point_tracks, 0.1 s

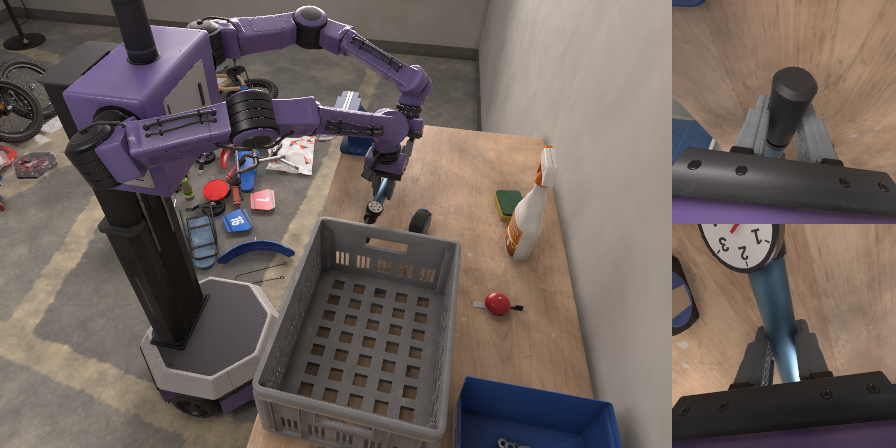R 123 -84 1220, 2 65 76, -93 -26 25, 26. L 175 -179 1315, -16 92 36, 93 26 -25, 32. Camera 1742, 1 -71 -71
0: (384.8, 155.6, 1.128)
1: (390.7, 192.8, 1.214)
2: (373.7, 188.4, 1.226)
10: (406.3, 116.5, 1.272)
11: (406.2, 161.4, 1.309)
12: (388.5, 157.3, 1.322)

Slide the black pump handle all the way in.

0: (384.8, 154.9, 1.129)
1: (385.9, 190.8, 1.218)
2: (378.5, 188.9, 1.223)
10: (405.9, 116.6, 1.270)
11: (410.2, 162.7, 1.304)
12: (383.5, 156.3, 1.323)
